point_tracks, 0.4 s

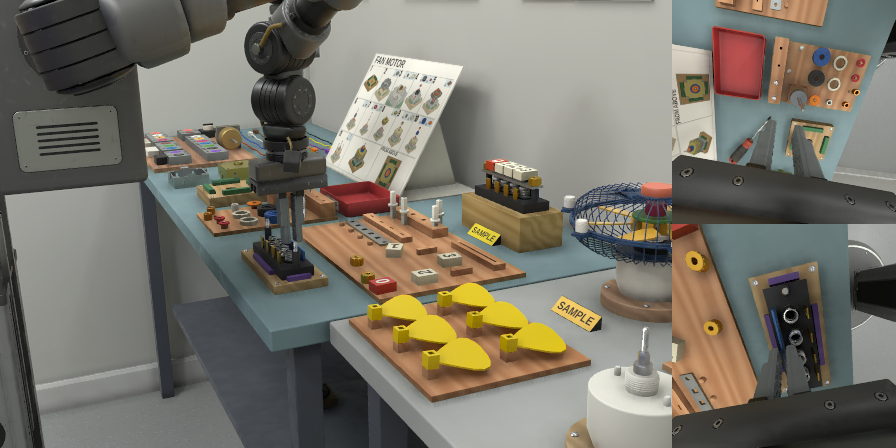R -69 16 1250, 4 96 28, -93 14 -35, 8. L -88 -248 1562, 3 96 29, -95 11 -28, 21. Base. Camera 1274, -3 -96 -28
0: (286.0, 157.4, 1.216)
1: (299.1, 231.9, 1.255)
2: (281.9, 234.5, 1.245)
10: (286.6, 32.1, 1.528)
11: (279.4, 96.2, 1.557)
12: (299.7, 94.7, 1.568)
base: (0.000, 0.000, 0.000)

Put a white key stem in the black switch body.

0: (285.7, 128.8, 1.202)
1: (299.2, 205.0, 1.241)
2: (281.3, 207.5, 1.231)
10: (310.3, 26.5, 1.496)
11: (303.5, 92.0, 1.524)
12: (322.3, 90.6, 1.536)
